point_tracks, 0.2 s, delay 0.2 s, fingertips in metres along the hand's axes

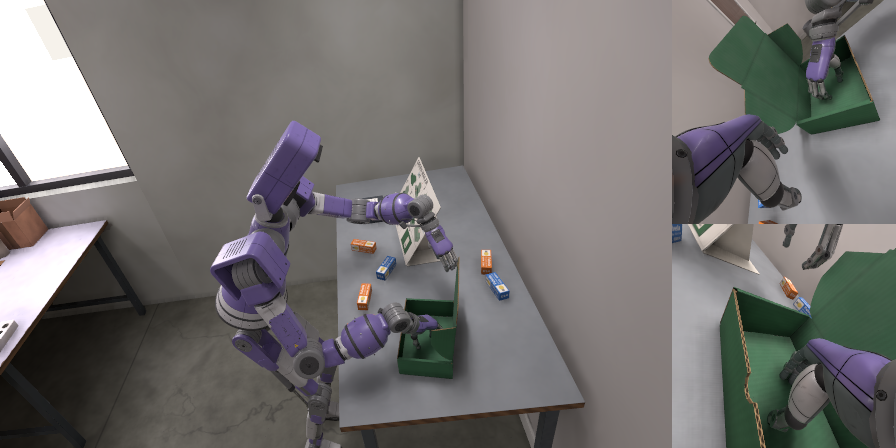R 301 391 1466, 22 82 53, 82 -44 36, 48, tips 15 15 125, 21 78 125, 4 78 125, -12 80 122. L 384 137 1563, 35 68 64, -33 -55 77, 53, tips 15 -13 124, 21 -81 125, 4 -80 125, -13 -81 121. Base. Camera 1226, -17 -80 -58
0: (420.6, 313.8, 1.403)
1: (416.9, 344.9, 1.454)
2: (432.2, 334.0, 1.478)
3 thumb: (0.015, 0.015, 0.125)
4 index: (0.021, 0.078, 0.125)
5 middle: (0.004, 0.078, 0.125)
6 ring: (-0.012, 0.080, 0.122)
10: (435.3, 239.1, 1.486)
11: (437.0, 255.0, 1.591)
12: (447.6, 267.6, 1.535)
13 thumb: (0.015, -0.013, 0.124)
14 index: (0.021, -0.081, 0.125)
15 middle: (0.004, -0.080, 0.125)
16 ring: (-0.013, -0.081, 0.121)
base: (0.000, 0.000, 0.000)

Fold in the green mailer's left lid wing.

0: (420.5, 316.4, 1.409)
1: (416.5, 347.3, 1.459)
2: (432.1, 336.3, 1.484)
3 thumb: (0.016, 0.016, 0.125)
4 index: (0.021, 0.083, 0.126)
10: (458.7, 237.3, 1.451)
11: (452.0, 257.0, 1.552)
12: (466.5, 268.4, 1.499)
13 thumb: (0.016, -0.012, 0.124)
15 middle: (0.004, -0.081, 0.125)
